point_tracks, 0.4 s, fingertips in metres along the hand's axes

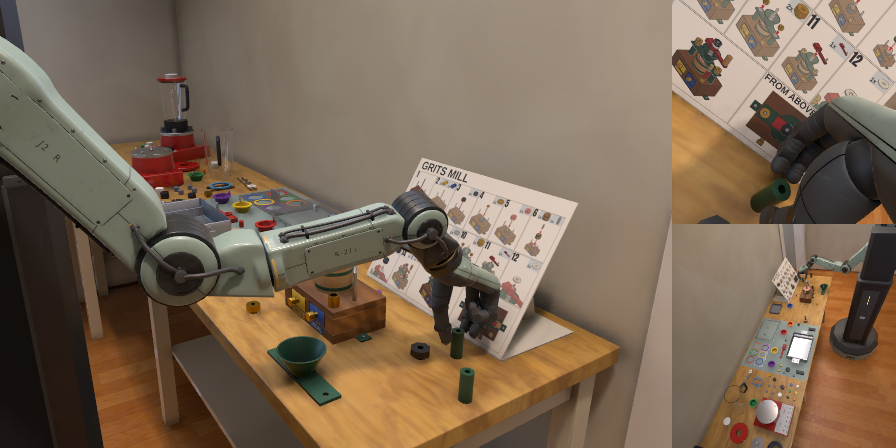R 213 184 975, 0 94 33, 84 -17 51, 35, tips 19 29 149, 31 83 150, 9 83 150, -13 48 80. Base. Camera 1327, 0 -94 -33
0: (462.7, 265.4, 0.936)
1: (445.7, 333.3, 0.961)
2: (468.9, 324.8, 0.989)
3 thumb: (0.019, 0.029, 0.149)
4 index: (0.031, 0.083, 0.150)
5 middle: (0.009, 0.083, 0.150)
6 ring: (-0.013, 0.048, 0.080)
base: (0.000, 0.000, 0.000)

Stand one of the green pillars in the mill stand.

0: (462.6, 268.8, 0.937)
1: (446.8, 336.1, 0.963)
2: (467.9, 328.2, 0.989)
3 thumb: (0.019, 0.033, 0.149)
4 index: (0.031, 0.079, 0.150)
5 middle: (0.009, 0.080, 0.150)
